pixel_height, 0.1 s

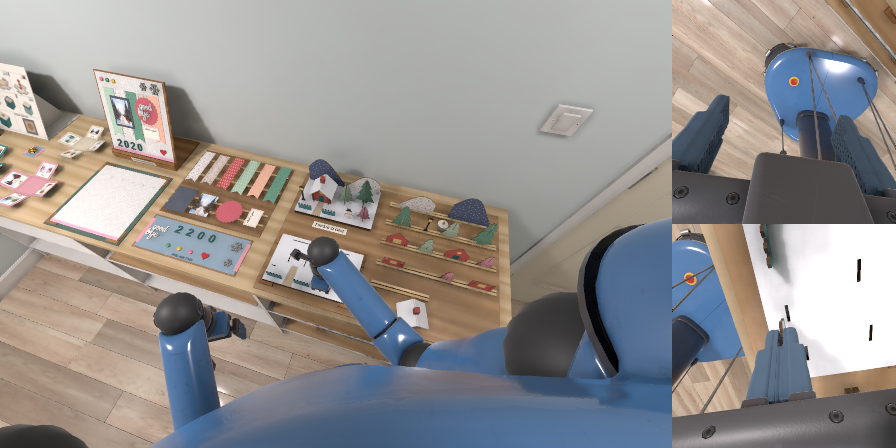R -30 816 304, 0 100 0, 29 0 96, 2. L -285 743 141, 1 100 0, 98 -1 22, 94. Base. Camera 898, 0 84 54, 100 0 0

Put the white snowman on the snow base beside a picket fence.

R324284077500501503498 B500500500
